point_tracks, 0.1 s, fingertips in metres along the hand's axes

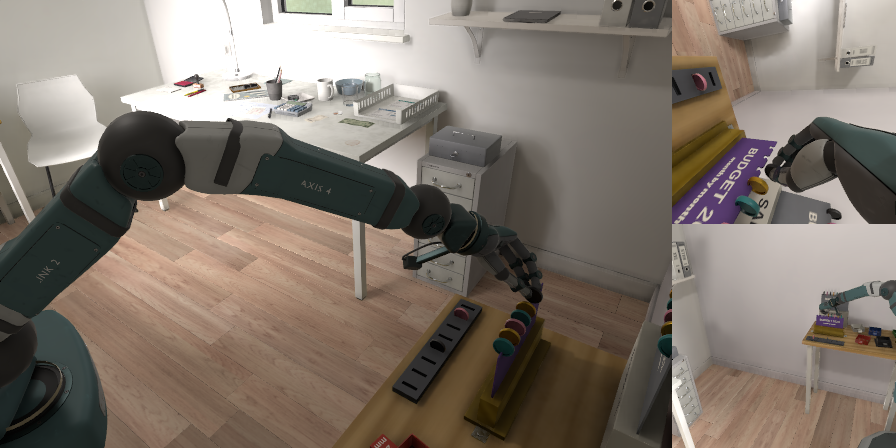R 302 100 729, 60 80 4, 59 -48 66, 1, tips 16 40 124, 21 56 125, 4 55 126. Base. Camera 659, -5 -85 -52
0: (481.2, 225.4, 0.724)
1: (523.4, 289.6, 0.722)
2: (527.5, 282.2, 0.736)
3 thumb: (0.016, 0.040, 0.124)
4 index: (0.021, 0.056, 0.125)
5 middle: (0.004, 0.055, 0.126)
base: (0.000, 0.000, 0.000)

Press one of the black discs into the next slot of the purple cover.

0: (479.0, 227.4, 0.726)
1: (523.3, 290.2, 0.723)
2: (527.1, 282.9, 0.737)
3 thumb: (0.017, 0.054, 0.119)
4 index: (0.020, 0.047, 0.121)
5 middle: (0.004, 0.049, 0.122)
